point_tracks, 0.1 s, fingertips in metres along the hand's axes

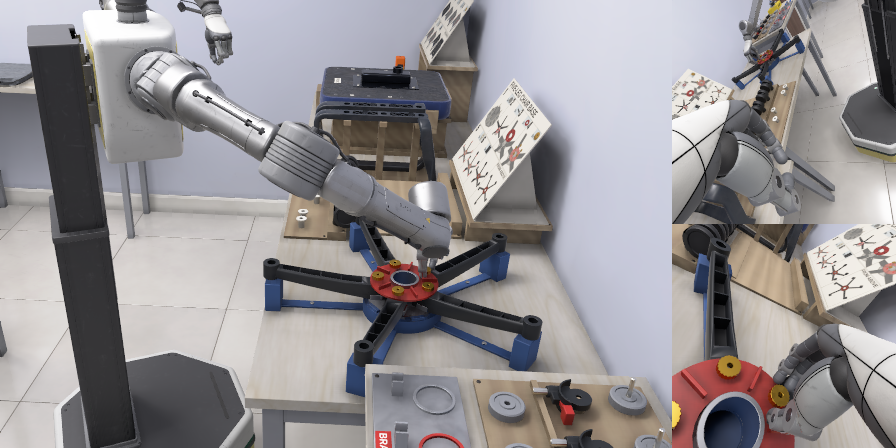R 198 96 1462, -4 89 46, 38 -41 83, 29, tips 15 28 134, 26 73 135, 7 73 135, -11 43 71. L -380 -515 2119, -4 89 46, -54 -40 74, 4, tips 17 -36 122, 19 -66 124, 7 -47 80, -11 -43 71. Base. Camera 1620, 4 -89 -46
0: (430.3, 218.1, 1.407)
1: (421.6, 271.8, 1.441)
2: (427.6, 261.5, 1.482)
3 thumb: (0.015, 0.028, 0.134)
4 index: (0.026, 0.073, 0.135)
5 middle: (0.007, 0.073, 0.135)
6 ring: (-0.011, 0.043, 0.071)
10: (214.5, 23.6, 2.064)
11: (214.8, 61.3, 2.128)
12: (217.8, 62.9, 2.110)
13 thumb: (0.017, -0.036, 0.122)
14 index: (0.019, -0.066, 0.124)
15 middle: (0.007, -0.047, 0.080)
16 ring: (-0.011, -0.043, 0.071)
base: (0.000, 0.000, 0.000)

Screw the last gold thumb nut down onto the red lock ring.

0: (430.6, 216.6, 1.405)
1: (423.4, 268.6, 1.447)
2: (426.2, 261.8, 1.473)
3 thumb: (0.016, 0.041, 0.131)
4 index: (0.025, 0.066, 0.134)
5 middle: (0.006, 0.066, 0.133)
6 ring: (-0.011, 0.043, 0.069)
10: (214.6, 23.6, 2.063)
11: (214.9, 61.3, 2.127)
12: (217.9, 62.9, 2.110)
14 index: (0.018, -0.065, 0.124)
